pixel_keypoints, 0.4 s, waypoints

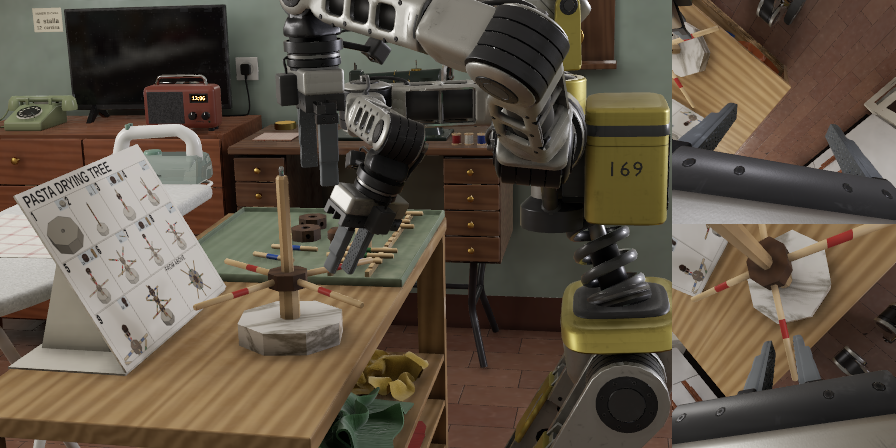R 7 58 1639, -39 85 35, 75 7 66, 24. L -21 -70 1350, 4 97 24, 22 23 -95, 110. Base. Camera 1391, -4 -97 -24

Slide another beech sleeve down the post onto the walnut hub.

R530416581498514590522514584 L477264500 B500500500
